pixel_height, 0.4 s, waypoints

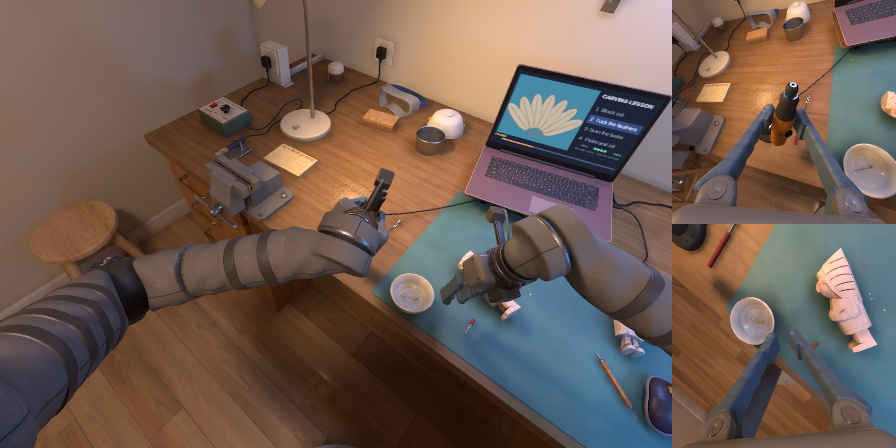R 229 584 317, -19 96 22, 98 16 14, 16. L 67 509 463, 22 59 78, 78 37 -51, 31. Camera 663, 0 76 65, 100 0 0

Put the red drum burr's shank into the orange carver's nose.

R468300070481553494501 L368211154500500500470
